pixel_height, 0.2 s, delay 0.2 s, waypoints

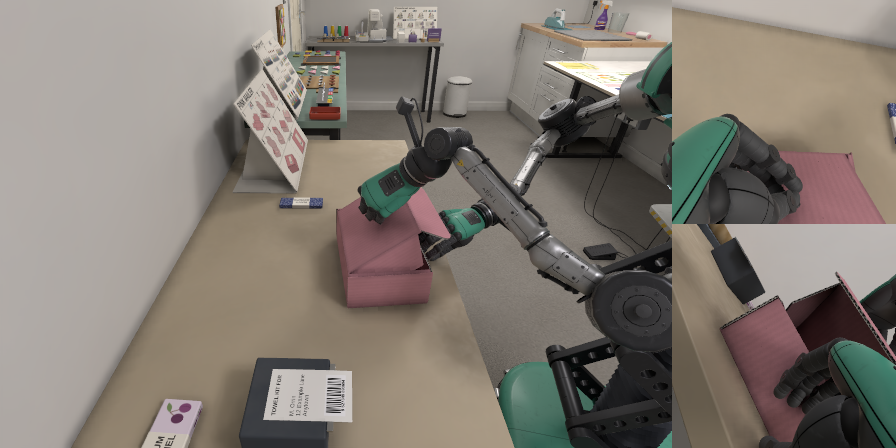R 207 532 689, -69 72 -6, -54 -57 -62, 35, tips 15 22 124, 21 72 125, 4 72 126, -13 72 122, -27 75 109. L 79 399 699, 1 74 67, 90 -30 32, 0, tips 15 -42 124, 22 -52 126, 4 -50 125, -13 -51 121, -26 -52 109. Base. Camera 560, 0 55 84, 100 0 0

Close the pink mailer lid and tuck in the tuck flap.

R444252033499500500504t501497501i500500500m500499500r499502500l500499500 L374200160500500499500t501497499i499502499m500501500r500500500l498499500 B500500500
